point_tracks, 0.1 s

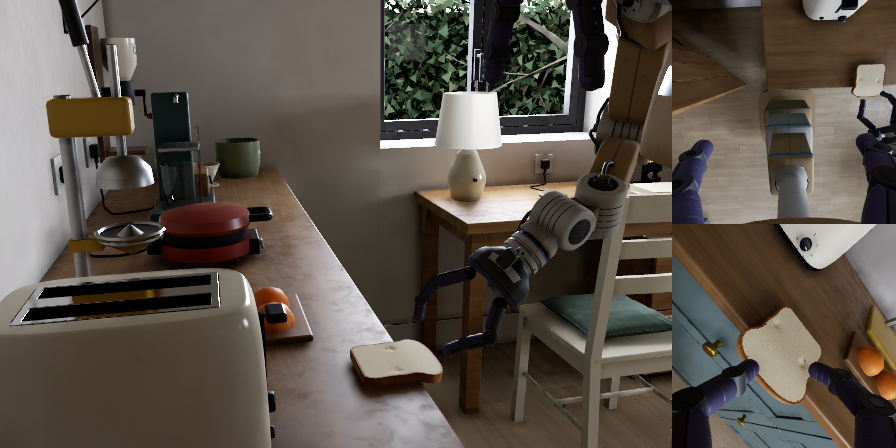R 139 147 862, -76 64 -8, -62 -69 38, 45, tips 0 -31 146, 0 30 146. L 156 -121 486, 2 97 25, -20 -24 95, 126, tips 0 75 146, 0 -74 147. Camera 412, -2 -97 -25
0: (500.2, 272.6, 0.871)
1: (452.0, 346.8, 0.850)
2: (420.2, 311.6, 0.875)
3: (0.000, -0.031, 0.146)
4: (0.000, 0.030, 0.146)
10: (545.2, -101.9, 0.456)
11: (493.6, 66.7, 0.555)
12: (590.2, 68.0, 0.417)
13: (0.000, 0.075, 0.146)
14: (0.000, -0.074, 0.147)

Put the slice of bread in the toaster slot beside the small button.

0: (500.2, 277.3, 0.895)
1: (455.7, 349.7, 0.862)
2: (424.4, 313.4, 0.871)
4: (0.000, 0.031, 0.146)
10: (545.6, -102.0, 0.456)
11: (493.7, 66.6, 0.555)
12: (590.3, 68.0, 0.417)
